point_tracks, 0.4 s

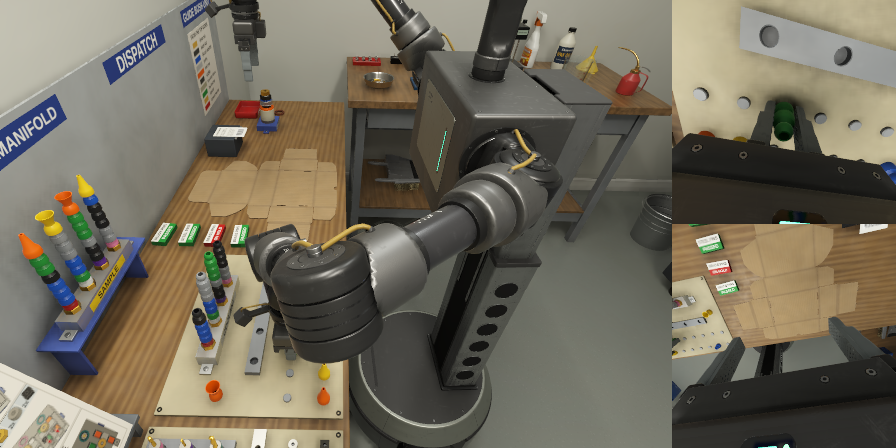R -222 -410 984, -2 76 65, -4 -65 76, 110. L -93 261 789, -2 76 65, 1 -65 76, 24. Base. Camera 726, 2 -76 -65
0: (244.5, 16.3, 0.906)
1: (247.3, 75.9, 0.935)
2: (253.9, 59.5, 1.034)
10: (287.1, 312.3, 0.711)
11: (291.8, 337.6, 0.806)
12: (289.6, 356.4, 0.772)
base: (0.000, 0.000, 0.000)

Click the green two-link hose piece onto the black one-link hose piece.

0: (244.6, 16.3, 0.907)
1: (247.3, 76.0, 0.935)
2: (254.0, 59.5, 1.034)
10: (278.9, 298.0, 0.682)
11: (284.5, 328.0, 0.773)
12: (282.5, 342.7, 0.747)
